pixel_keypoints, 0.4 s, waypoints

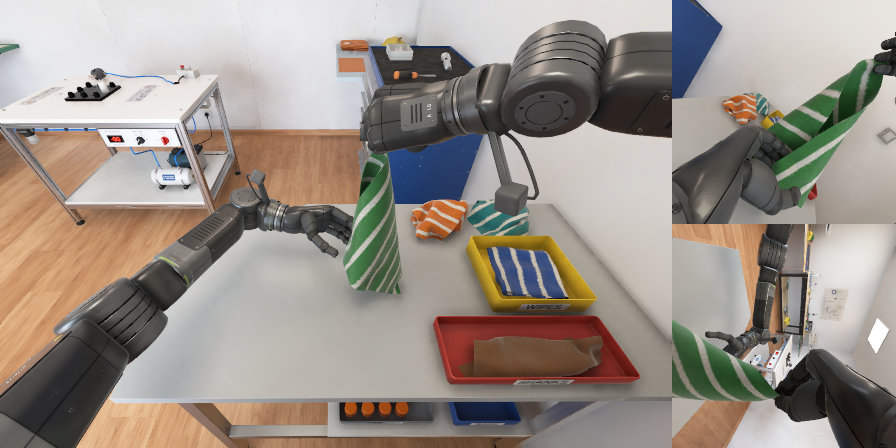R 70 -118 446, -7 -8 99, -100 6 -7, 0, tips 13 40 124, 20 49 125, 4 48 126, -13 48 121, -28 49 109. L 17 38 583, 63 65 -43, -77 43 -47, 44, tips 15 -17 125, 21 -76 125, 4 -76 125, -13 -77 122, -27 -78 109. Base. Head 0 40. Camera 574, 0 -73 -68

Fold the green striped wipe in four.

R570353500t504523490i499489496m501493497r500500500l500500500 L471480512495547516516526510t500500500i500500500m500499500r500499500l500500500 B500500500
